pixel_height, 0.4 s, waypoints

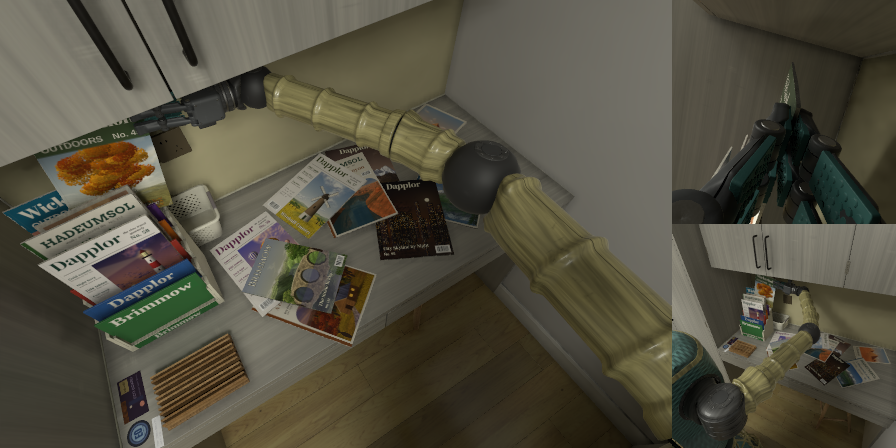R -396 421 537, -86 -12 -50, -51 4 86, 3. Base. Camera 909, -6 83 56, 100 7 0

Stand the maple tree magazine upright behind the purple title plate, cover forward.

R114130484501500499497 B500500500
